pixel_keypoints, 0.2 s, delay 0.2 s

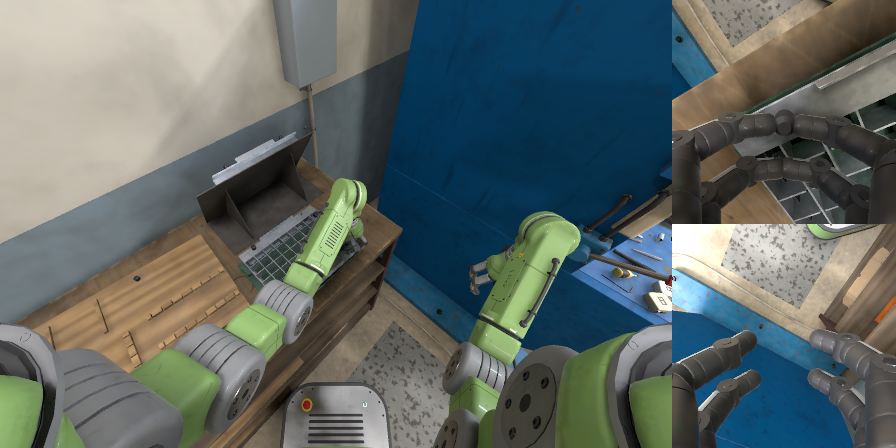R 414 172 710, 0 60 80, -97 -18 13, 40, tips 18 -28 146, 18 28 147, -18 28 147, -18 -28 147. L 34 79 848, 1 59 81, -97 22 -14, 9, tips 18 12 130, 18 -13 130, -18 -5 130, -18 5 130. Base. Head 0 53. Camera 778, 0 -60 -80

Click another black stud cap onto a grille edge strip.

R673561500663597499636589501t500500500i500500500m500500500r500500500 L510504510506537509513535508t500482487i498528479m500527477r500473478
